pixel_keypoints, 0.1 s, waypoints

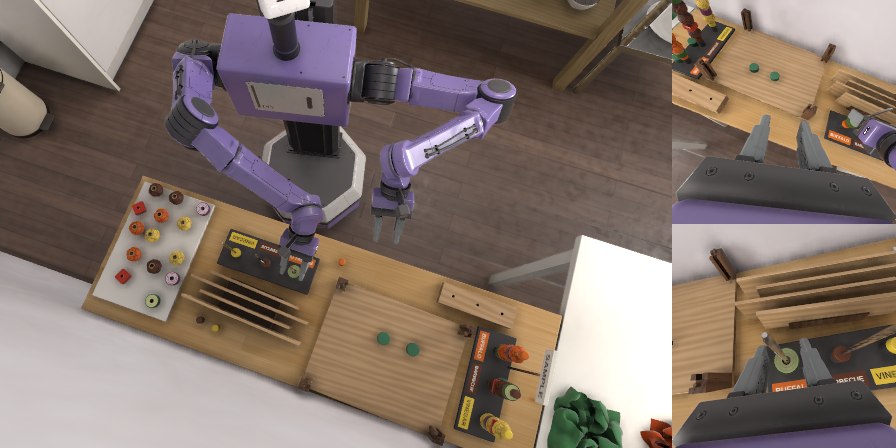R -120 131 1199, -22 79 58, -94 -32 8, 44. L 125 30 1075, -8 82 57, -99 -12 3, 39. Base. Camera 1303, 0 -23 -97

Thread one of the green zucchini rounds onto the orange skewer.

R464520501463572501451565500 L556455500537514500561518500 B500500500
